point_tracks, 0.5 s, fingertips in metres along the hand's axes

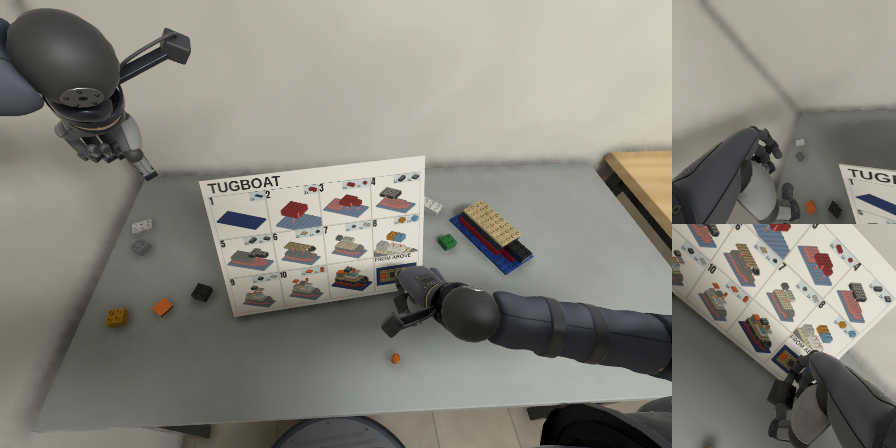R 140 162 640, 0 61 79, -25 -77 59, 16, tips 17 25 107, 17 67 108, 6 45 63, -10 42 56, -22 42 51. L -294 -86 473, 0 60 80, 73 54 -41, 22, tips 16 -21 107, 17 -73 107, 6 -44 74, -10 -40 66, -21 -39 60. Base. Camera 666, 0 -61 -79
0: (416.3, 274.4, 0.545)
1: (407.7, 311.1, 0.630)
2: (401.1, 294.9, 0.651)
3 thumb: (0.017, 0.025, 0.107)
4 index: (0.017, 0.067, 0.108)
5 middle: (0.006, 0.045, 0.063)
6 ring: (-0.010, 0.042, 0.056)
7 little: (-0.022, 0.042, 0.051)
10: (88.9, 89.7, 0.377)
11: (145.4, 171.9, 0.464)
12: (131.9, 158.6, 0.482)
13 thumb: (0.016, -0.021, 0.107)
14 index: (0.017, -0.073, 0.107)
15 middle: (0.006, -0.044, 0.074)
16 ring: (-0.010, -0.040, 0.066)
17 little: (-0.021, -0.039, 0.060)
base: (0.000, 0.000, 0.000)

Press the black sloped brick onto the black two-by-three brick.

0: (446.9, 258.9, 0.557)
1: (434.2, 293.4, 0.646)
2: (426.8, 285.8, 0.657)
3 thumb: (0.018, 0.040, 0.101)
4 index: (0.020, 0.051, 0.100)
6 ring: (-0.011, 0.043, 0.055)
7 little: (-0.021, 0.042, 0.051)
10: (88.6, 89.8, 0.377)
11: (145.2, 172.1, 0.464)
12: (131.6, 158.7, 0.482)
16 ring: (-0.010, -0.041, 0.066)
